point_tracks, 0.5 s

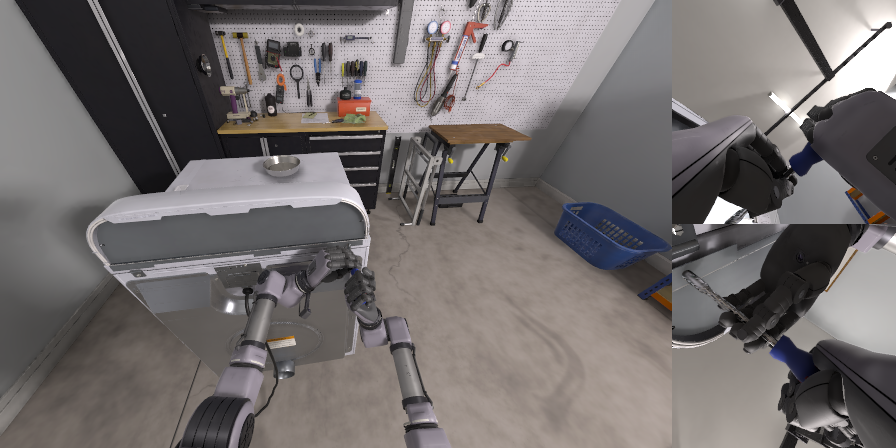R 88 109 524, 41 -79 -46, -91 -32 -27, 0, tips 20 64 108, 22 41 65, 5 41 67, -11 36 60, -27 36 54. L 55 113 611, 98 -9 16, -3 77 64, 0, tips 14 -45 122, 21 -50 125, 5 -47 124, -11 -49 122, -30 -54 109. Base. Head 0 40. Camera 1385, 0 -77 -64
0: (350.0, 301.6, 0.580)
1: (376.3, 270.8, 0.527)
2: (368.9, 268.6, 0.522)
3: (0.020, 0.064, 0.108)
4: (0.022, 0.041, 0.065)
5: (0.005, 0.041, 0.067)
6: (-0.011, 0.036, 0.060)
7: (-0.027, 0.036, 0.054)
10: (311.3, 269.8, 0.592)
11: (355.0, 266.8, 0.617)
12: (355.7, 262.0, 0.605)
13: (0.014, -0.045, 0.122)
14: (0.021, -0.050, 0.125)
15: (0.005, -0.047, 0.124)
16: (-0.011, -0.049, 0.122)
17: (-0.030, -0.054, 0.109)
base: (0.000, 0.000, 0.000)
head: (0.001, 0.698)

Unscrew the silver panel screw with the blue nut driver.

0: (356.7, 295.7, 0.594)
1: (368.8, 272.5, 0.506)
2: (360.1, 272.1, 0.505)
3: (0.025, 0.083, 0.091)
4: (0.022, 0.043, 0.059)
5: (0.005, 0.041, 0.057)
6: (-0.011, 0.039, 0.056)
7: (-0.027, 0.036, 0.056)
10: (308.7, 268.9, 0.593)
11: (352.4, 265.8, 0.619)
12: (353.0, 261.0, 0.606)
13: (0.021, -0.082, 0.099)
14: (0.019, -0.027, 0.113)
15: (0.005, -0.038, 0.118)
16: (-0.011, -0.042, 0.119)
17: (-0.031, -0.054, 0.109)
